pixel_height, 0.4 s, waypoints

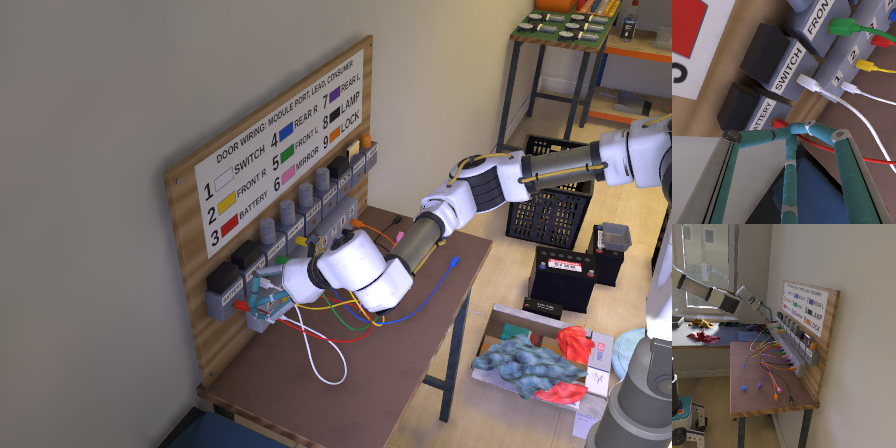R -164 811 885, -67 65 36, 58 76 -30, 6, tips 0 5 197, 7 8 201, -1 13 200. Base. Camera 1025, 0 58 82, 100 0 0

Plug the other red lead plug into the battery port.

R246300215500500502498t500503499i487489494m509482495 B500500500
